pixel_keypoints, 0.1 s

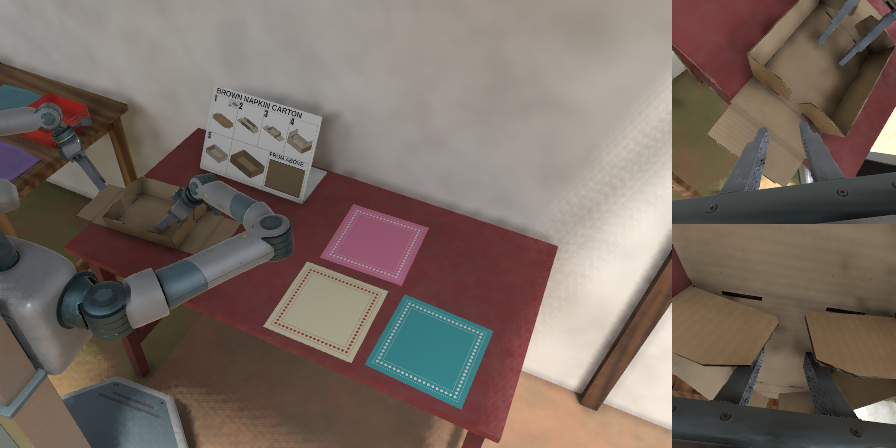R -549 -16 1903, -63 37 69, -35 65 -67, 56. L -766 -131 1907, 40 76 51, 39 36 -85, 44. Base. Camera 2158, 2 -71 -70

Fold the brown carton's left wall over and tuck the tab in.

R348473504339482506325508503 L234394510260440509256435508 B500500500
